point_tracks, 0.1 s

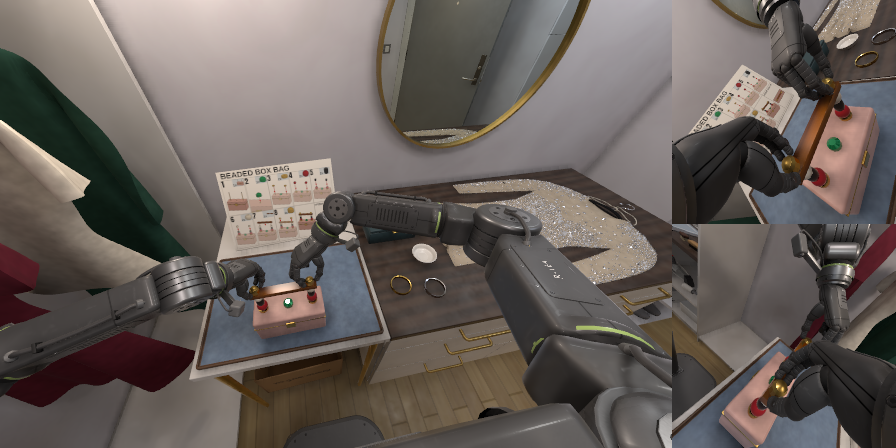R -64 136 550, 6 82 57, -94 24 -25, 22, tips 13 22 104, 20 56 105, 5 56 105, -8 34 55, -18 33 50. L -195 154 531, -2 70 71, -32 67 -67, 22, tips 13 -22 104, 20 -56 105, 5 -57 105, -8 -33 56, -18 -33 50. Base. Camera 1538, 0 -71 -71
0: (301.9, 240.4, 0.482)
1: (316.9, 275.8, 0.555)
2: (300.5, 280.9, 0.545)
3: (0.013, 0.022, 0.104)
4: (0.020, 0.056, 0.105)
5: (0.005, 0.056, 0.105)
6: (-0.008, 0.034, 0.055)
7: (-0.018, 0.033, 0.050)
10: (237.8, 258.2, 0.446)
11: (247.6, 295.9, 0.517)
12: (257.5, 280.6, 0.545)
13: (0.013, -0.022, 0.104)
14: (0.020, -0.056, 0.105)
15: (0.005, -0.057, 0.105)
16: (-0.008, -0.033, 0.056)
17: (-0.018, -0.033, 0.050)
base: (0.000, 0.000, 0.000)

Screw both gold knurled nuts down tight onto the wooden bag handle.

0: (301.1, 244.5, 0.471)
1: (314.7, 274.6, 0.557)
2: (301.8, 282.4, 0.542)
3: (0.013, 0.024, 0.104)
4: (0.020, 0.054, 0.105)
5: (0.005, 0.055, 0.105)
10: (232.1, 258.0, 0.447)
11: (250.1, 295.1, 0.519)
12: (254.8, 281.6, 0.544)
13: (0.013, -0.026, 0.104)
14: (0.020, -0.053, 0.105)
15: (0.005, -0.053, 0.105)
